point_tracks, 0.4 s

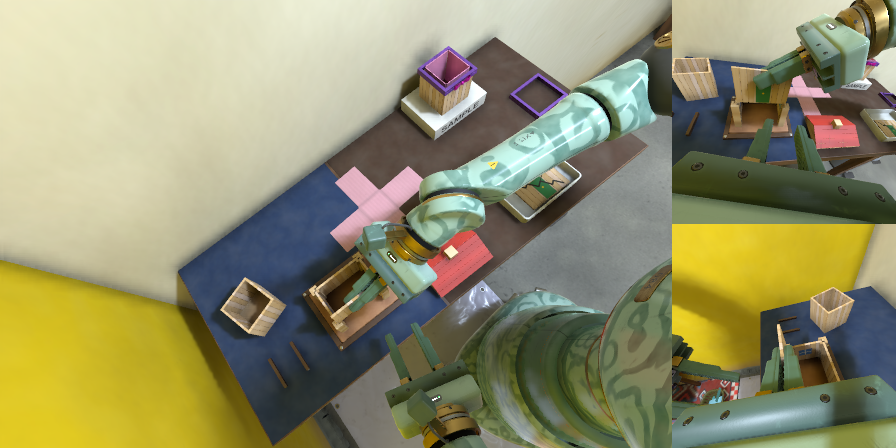R 30 117 570, -57 69 45, -58 -72 38, 3. L 103 171 557, -25 -59 77, 91 -40 -1, 31. Base. Camera 712, -17 -35 -92
0: (405.2, 247.7, 0.516)
1: (358.9, 305.7, 0.566)
2: (349.7, 293.5, 0.575)
10: (441.3, 416.4, 0.465)
11: (419.3, 330.4, 0.557)
12: (388.2, 344.0, 0.558)
base: (0.000, 0.000, 0.000)

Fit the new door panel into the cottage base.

0: (405.4, 249.3, 0.525)
1: (359.1, 305.5, 0.575)
2: (351.3, 295.1, 0.582)
